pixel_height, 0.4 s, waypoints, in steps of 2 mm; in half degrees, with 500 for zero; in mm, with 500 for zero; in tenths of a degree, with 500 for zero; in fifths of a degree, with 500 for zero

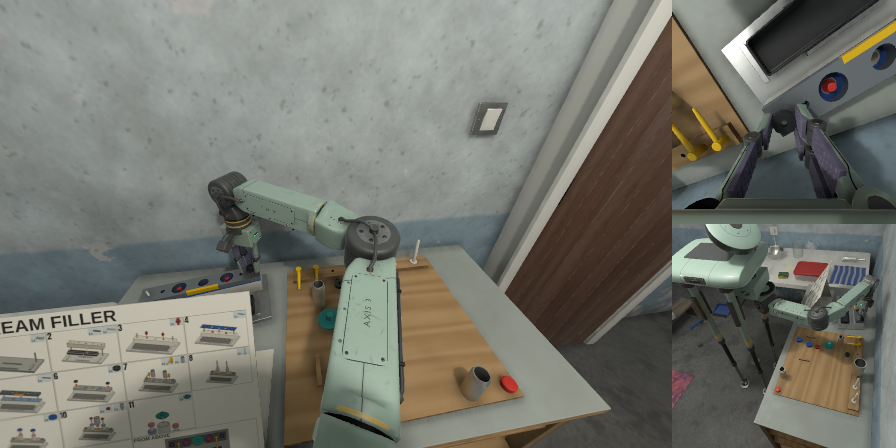R -252 482 504, 0 100 0, -96 0 27, 27. Base. Head -9 34. Camera 1361, 0 55 83, 100 0 0

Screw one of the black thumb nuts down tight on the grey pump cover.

R250264440500609500493 B500500500
